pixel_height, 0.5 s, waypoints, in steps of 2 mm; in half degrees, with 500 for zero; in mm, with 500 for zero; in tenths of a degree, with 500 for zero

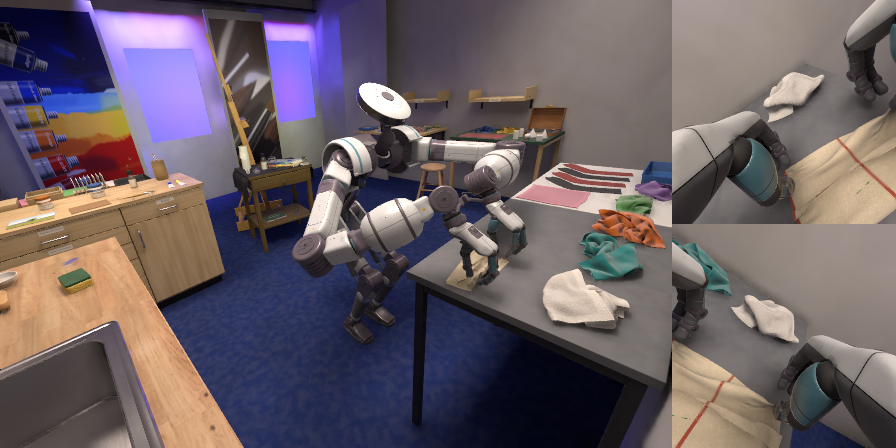R 382 554 787, 0 100 1, 65 0 -76, 20, tips 22 38 153, 30 78 155, 6 78 155. L 530 562 933, -1 100 1, -65 -2 76, 20, tips 21 -38 153, 30 -78 154, 5 -78 154. Base. Camera 1407, -3 41 91, 100 8 0

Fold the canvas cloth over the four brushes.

R473274423500500500494t500502501i500498500m500498500 L501249423500500500501t501500500i500500500m500500500
